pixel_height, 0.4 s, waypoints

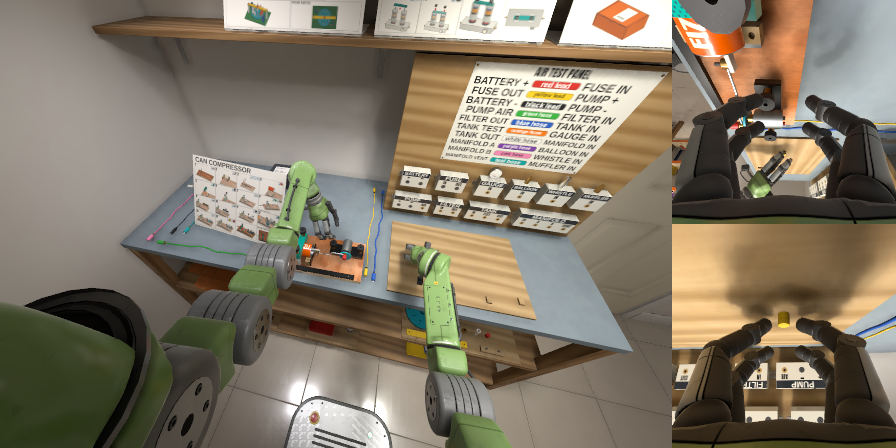R 314 730 514, 18 71 68, -97 0 25, 26, tips 19 -21 147, 18 21 146, -18 21 146, -18 -21 146. L -21 665 570, 33 94 -7, 20 0 98, 46, tips 18 31 146, 18 -31 147, -18 -32 147, -18 31 147. Base. Camera 773, 0 74 67, 100 0 0

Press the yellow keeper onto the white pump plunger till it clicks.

R418251039500500500500t500499500i500500500m500500500r500500500 L329229107500500500495t500498500i500503500m500503500r500498500 B500500500
